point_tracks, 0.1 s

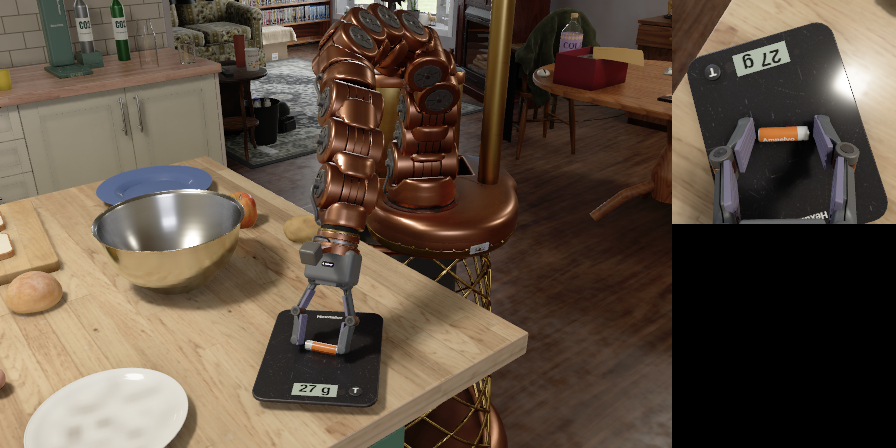R -22 168 929, -17 98 -9, -94 -13 32, 58. Camera 586, -2 -90 -43
0: (333.7, 257.6, 0.940)
1: (345.2, 344.6, 0.917)
2: (295.2, 334.4, 0.942)

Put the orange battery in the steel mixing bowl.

0: (333.6, 257.5, 0.940)
1: (340.0, 343.4, 0.919)
2: (300.0, 335.3, 0.939)
